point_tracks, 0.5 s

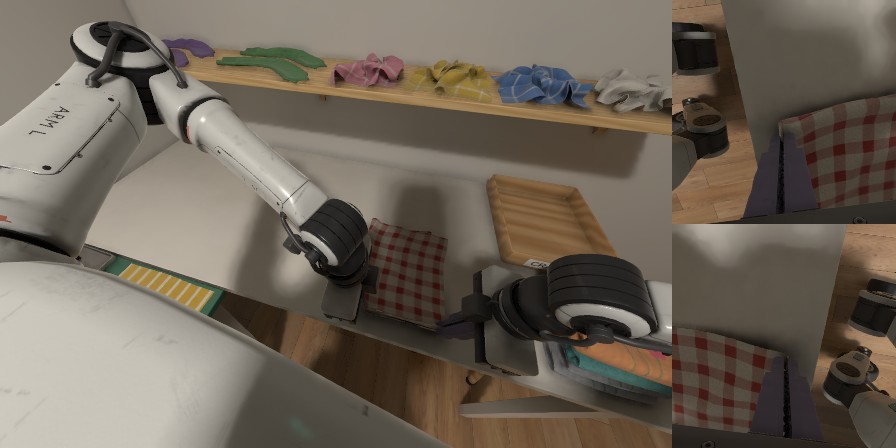R 208 202 428, -13 53 84, -31 78 -54, 3. L 48 166 460, 19 60 77, 28 -79 55, 2. Base. Head 24 49. Camera 1279, 0 -65 -76
0: (488.6, 318.2, 0.327)
1: (444.3, 322.8, 0.434)
2: (443.8, 335.1, 0.422)
10: (350.1, 279.8, 0.367)
11: (359.5, 298.4, 0.466)
12: (357.1, 309.2, 0.454)
base: (0.000, 0.000, 0.000)
head: (0.418, 0.860)

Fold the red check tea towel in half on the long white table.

0: (485.2, 334.3, 0.327)
1: (441.6, 335.8, 0.433)
2: (441.1, 347.0, 0.422)
10: (346.8, 294.3, 0.367)
11: (356.7, 310.5, 0.465)
12: (354.5, 320.4, 0.454)
